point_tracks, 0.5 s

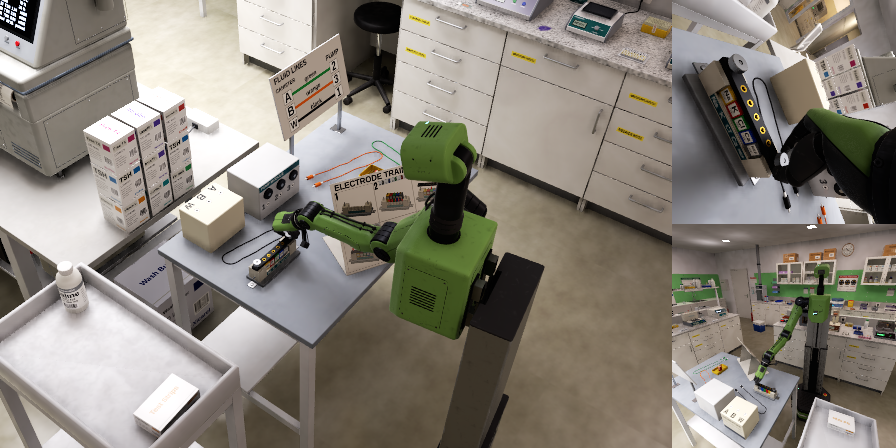R -151 36 2337, 12 36 92, -95 -24 21, 10, tips 15 31 124, 15 67 126, 6 44 74, -10 40 66. Base. Camera 2586, 3 -73 -68
0: (281.0, 220.4, 2.226)
1: (292.3, 235.2, 2.334)
2: (283.6, 233.0, 2.340)
3: (0.015, 0.031, 0.124)
4: (0.015, 0.067, 0.126)
5: (0.006, 0.044, 0.074)
6: (-0.010, 0.040, 0.066)
base: (0.000, 0.000, 0.000)

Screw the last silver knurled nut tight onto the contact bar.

0: (280.9, 215.0, 2.235)
1: (290.6, 235.0, 2.335)
2: (285.2, 232.8, 2.342)
3: (0.016, 0.047, 0.119)
4: (0.018, 0.047, 0.120)
5: (0.006, 0.044, 0.069)
6: (-0.010, 0.041, 0.061)
base: (0.000, 0.000, -0.001)
